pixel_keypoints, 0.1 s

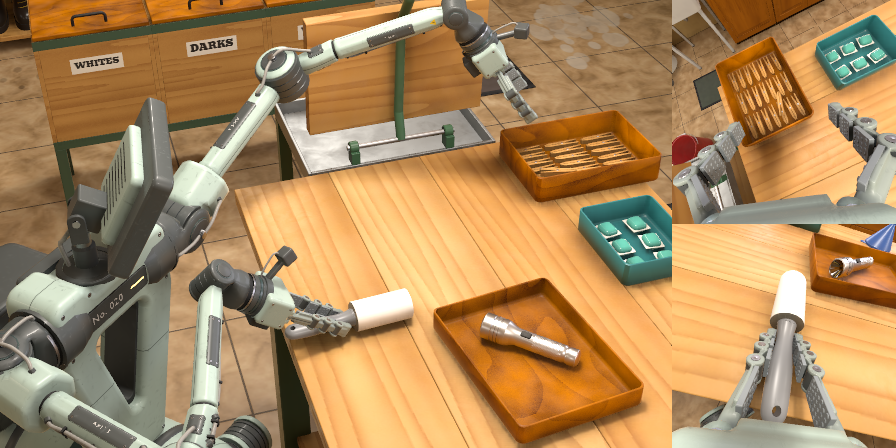R -2 163 1807, 78 30 55, 33 54 -77, 24. L 367 -231 2060, 62 64 46, 1 58 -82, 116. Camera 1205, -4 -82 -58

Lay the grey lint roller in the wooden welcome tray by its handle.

R440601493496624489500635499 L655254500
